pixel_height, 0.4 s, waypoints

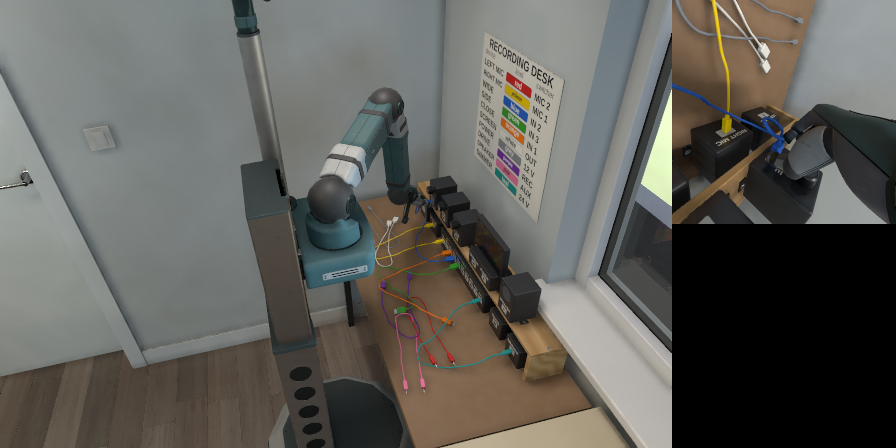R 242 1075 1520, 82 50 26, -42 23 88, 3, tips 23 36 123, 17 64 126, 7 45 63. Base. Camera 1219, -5 60 80, 100 9 0

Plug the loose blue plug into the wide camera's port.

R427200143511514519497t496523490i504471488m500500500 B500500499
